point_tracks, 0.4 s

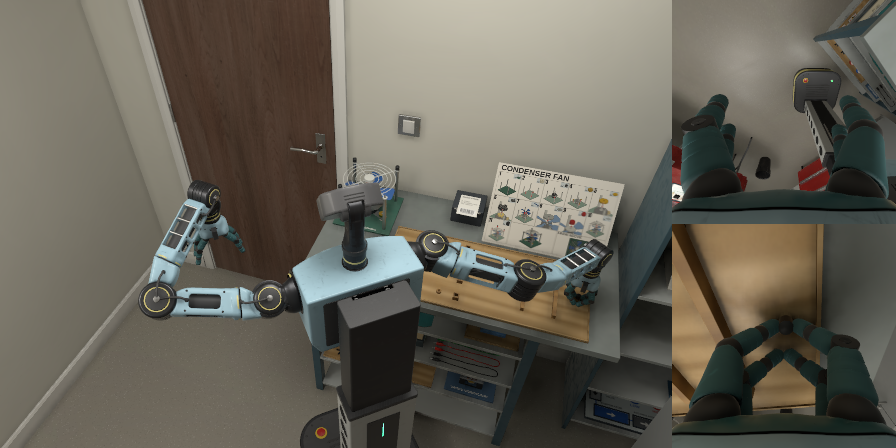R 802 249 1784, 3 73 69, 89 29 -35, 10, tips 18 -11 131, 19 15 131, -19 7 129, -19 -8 129. L -349 80 1600, 3 73 68, 94 -26 23, 112, tips 19 66 131, 19 -66 131, -19 -66 131, -19 66 131. Base. Camera 1457, -4 -73 -69
0: (586.8, 274.1, 1.701)
1: (571.6, 296.4, 1.789)
2: (581.1, 299.5, 1.779)
3: (0.018, -0.011, 0.131)
4: (0.019, 0.015, 0.131)
5: (-0.019, 0.007, 0.129)
6: (-0.019, -0.008, 0.129)
10: (210.4, 220.3, 1.518)
11: (239.7, 243.8, 1.615)
12: (196.1, 255.8, 1.585)
13: (0.019, 0.066, 0.131)
14: (0.019, -0.066, 0.131)
15: (-0.019, -0.066, 0.131)
16: (-0.019, 0.066, 0.131)
base: (0.000, 0.000, 0.000)

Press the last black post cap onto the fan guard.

0: (587.7, 271.5, 1.693)
1: (574.0, 294.6, 1.779)
2: (580.3, 296.6, 1.772)
3: (0.018, -0.001, 0.127)
4: (0.019, 0.001, 0.126)
5: (-0.019, 0.000, 0.126)
6: (-0.019, -0.001, 0.126)
10: (210.3, 220.3, 1.518)
11: (239.7, 243.8, 1.615)
12: (196.1, 255.8, 1.585)
